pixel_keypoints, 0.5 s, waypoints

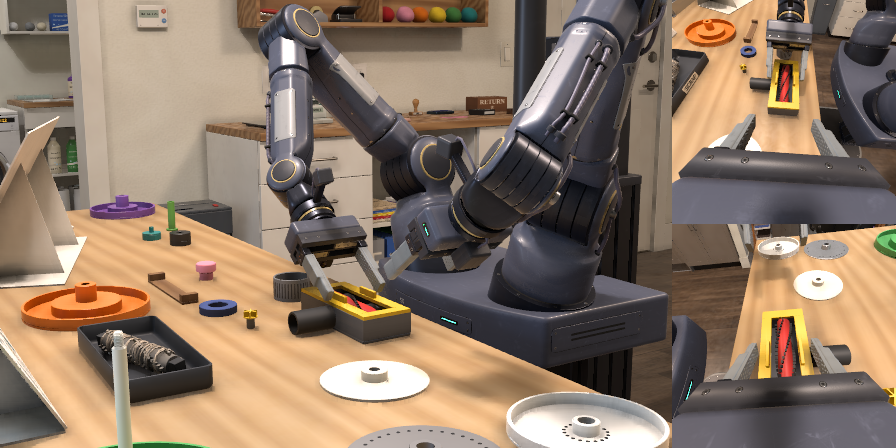R 24 90 1303, 41 69 -59, -87 10 -49, 76. L 110 51 1140, -39 47 79, 87 -10 49, 80. Base. Camera 1188, -1 -98 -19

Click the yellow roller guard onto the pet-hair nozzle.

R479477503541554504482568502 L633491500
